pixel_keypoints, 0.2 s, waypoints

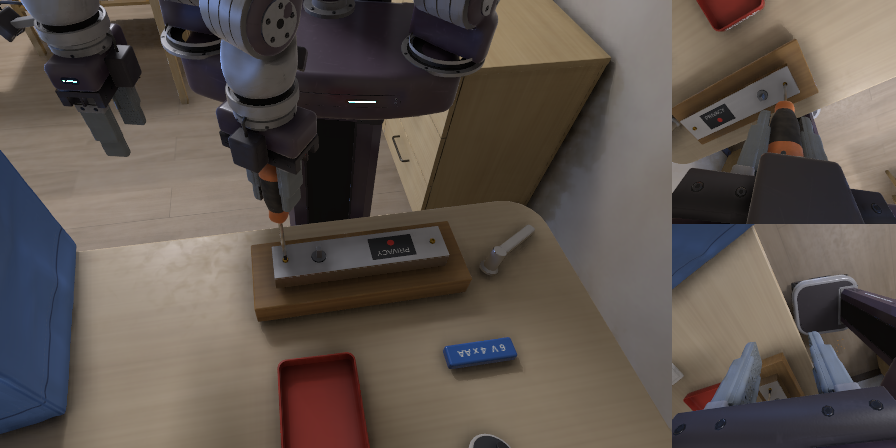R -277 -122 562, -2 61 79, 5 -79 61, 52. L -73 -39 528, -1 62 79, -88 -38 28, 30. Base. Camera 621, 2 -62 -79

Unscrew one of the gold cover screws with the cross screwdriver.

R249232500 L430334502424452488458452517 B500500500
